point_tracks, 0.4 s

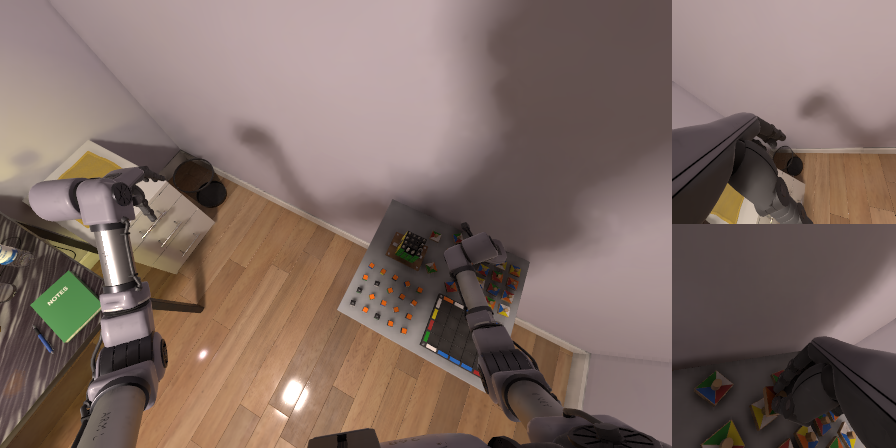R 500 102 903, 1 36 93, 98 -19 6, 5, tips 15 36 124, 21 55 126, 5 56 125, -11 40 61, -27 37 55. L -481 -71 680, 0 36 93, 14 92 -36, 96, tips 15 12 123, 26 -105 124, 5 -106 125, -16 -106 122, -40 -102 103. Base. Camera 946, 0 -36 -93
0: (496.9, 242.2, 0.791)
1: (473.7, 252.7, 0.902)
2: (480.3, 251.3, 0.904)
3: (0.015, 0.036, 0.124)
4: (0.021, 0.055, 0.126)
5: (0.005, 0.056, 0.125)
6: (-0.011, 0.040, 0.061)
7: (-0.027, 0.037, 0.055)
10: (118.1, 171.2, 0.569)
11: (151.2, 216.1, 0.660)
12: (156.2, 177.3, 0.701)
13: (0.015, 0.012, 0.123)
14: (0.026, -0.105, 0.124)
15: (0.005, -0.106, 0.125)
16: (-0.016, -0.106, 0.122)
17: (-0.040, -0.102, 0.103)
base: (0.000, 0.000, 0.000)

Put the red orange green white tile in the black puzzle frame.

0: (483.6, 274.1, 0.756)
1: (461.8, 279.8, 0.869)
2: (467.9, 280.9, 0.867)
3: (0.016, 0.044, 0.122)
4: (0.021, 0.050, 0.124)
5: (0.005, 0.052, 0.123)
6: (-0.011, 0.041, 0.057)
7: (-0.027, 0.039, 0.052)
10: (118.2, 171.2, 0.569)
11: (151.2, 216.1, 0.660)
12: (156.2, 177.3, 0.701)
